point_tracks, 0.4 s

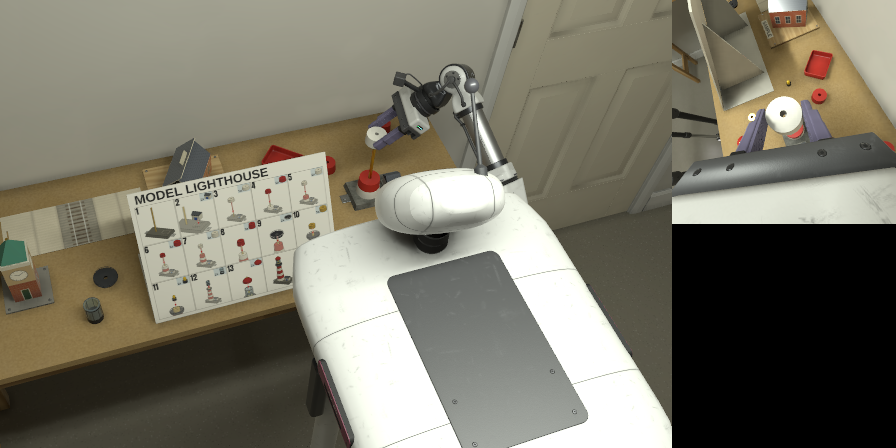R 93 -201 1847, -75 49 45, -16 -79 59, 47. Base. Camera 1548, 7 -60 -79
0: (418.0, 105.0, 1.792)
1: (379.0, 145.2, 1.827)
2: (373.3, 123.7, 1.866)
base: (0.000, 0.000, 0.000)

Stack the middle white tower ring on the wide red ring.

0: (417.2, 108.6, 1.801)
1: (378.0, 146.9, 1.839)
2: (373.2, 128.6, 1.872)
